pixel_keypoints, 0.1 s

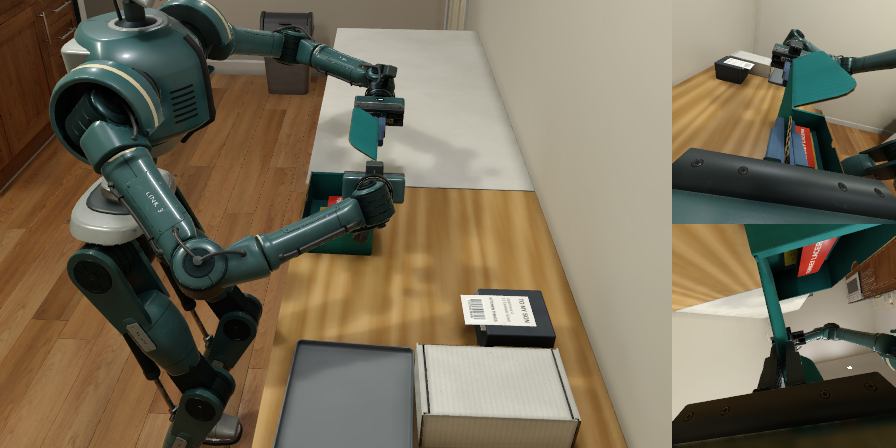R 74 -96 1342, 6 -30 95, -100 -5 4, 7. L 89 -181 1472, -8 74 -66, -100 -6 5, 2. Base. Camera 1673, 0 -84 -54

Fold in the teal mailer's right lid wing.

R536447501542425501532424501 L541319500530371500548372500 B500500500
